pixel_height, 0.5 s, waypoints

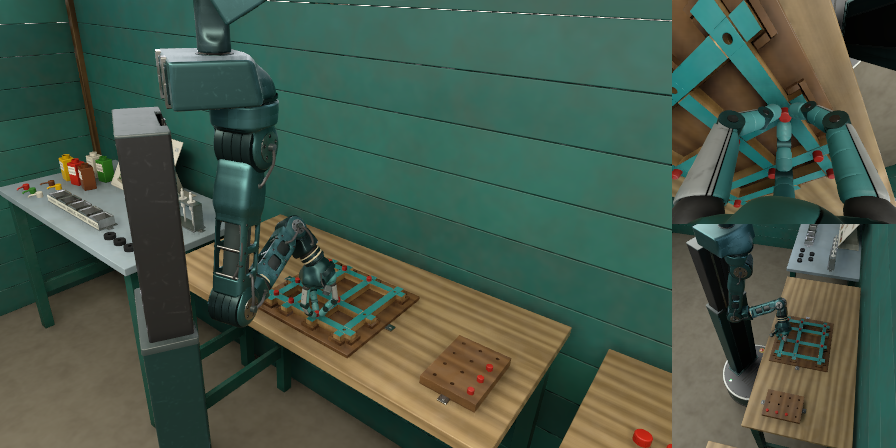R -32 788 1123, 0 100 0, -98 0 22, 11, tips 0 -13 152, 13 7 153, -12 7 153. Base. Camera 836, 1 43 90, 100 -2 0

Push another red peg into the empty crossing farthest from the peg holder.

R316305062500498500514t500492500i506504500m494504500 B500500500
